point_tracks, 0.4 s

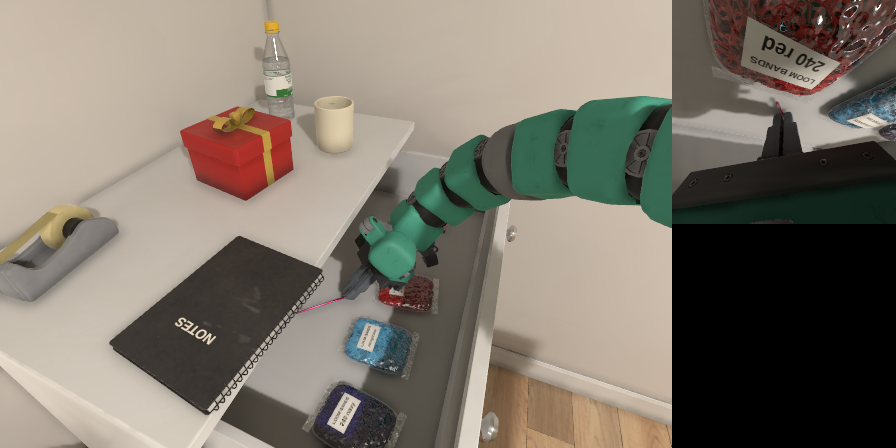R 28 125 677, -57 70 42, 36 68 -64, 2. Camera 536, -2 -79 -62
0: (391.5, 246.4, 0.626)
1: (348.0, 285.4, 0.684)
2: (352.6, 294.9, 0.670)

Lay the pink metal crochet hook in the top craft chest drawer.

0: (391.5, 247.7, 0.628)
1: (348.4, 286.9, 0.685)
2: (352.6, 295.5, 0.672)
